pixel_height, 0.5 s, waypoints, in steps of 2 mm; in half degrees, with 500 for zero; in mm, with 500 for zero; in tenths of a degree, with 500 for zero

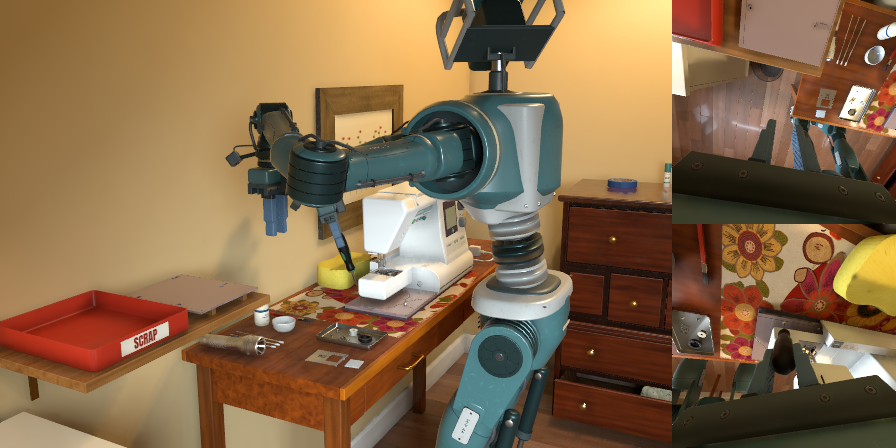R 5 438 1813, 33 94 1, 3 -3 100, 25. L -120 284 1293, 0 100 0, 51 0 86, 23. Base. Camera 1382, 0 21 98, 100 2 0

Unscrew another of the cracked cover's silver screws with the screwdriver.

R340239473537608503475 L276227549
